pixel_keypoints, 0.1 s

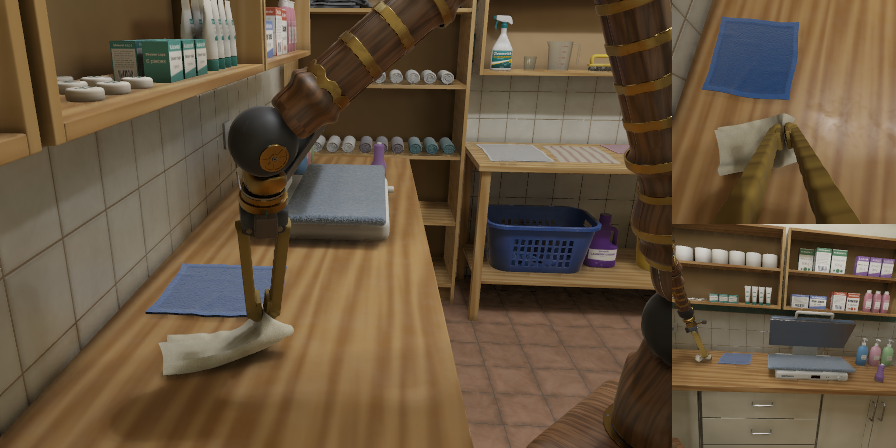R -124 139 971, -8 79 61, 98 -6 21, 2. Camera 1415, 0 -95 -32

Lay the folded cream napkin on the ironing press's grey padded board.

R427530495418611495434609496
